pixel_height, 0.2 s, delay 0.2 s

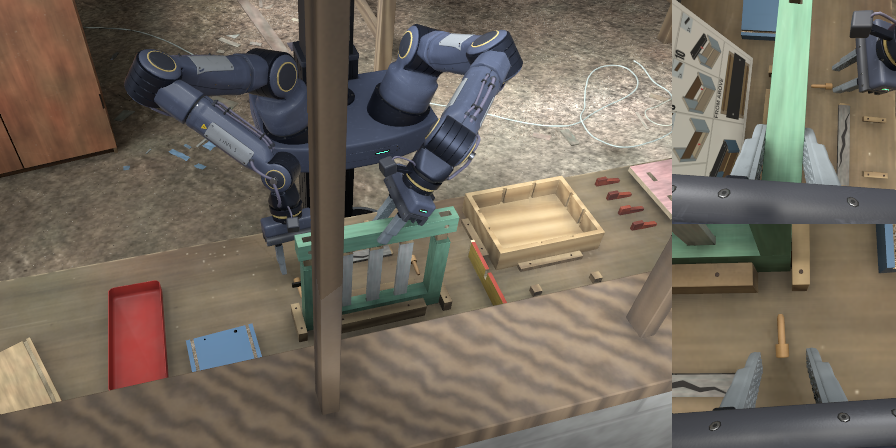R -81 1084 922, 10 95 -31, -95 0 -33, 42. L 93 887 843, -49 86 -13, -26 -1 96, 32. Base. Camera 1143, 1 72 70, 100 -1 0

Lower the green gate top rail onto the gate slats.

L380233246500500500468 B500500500
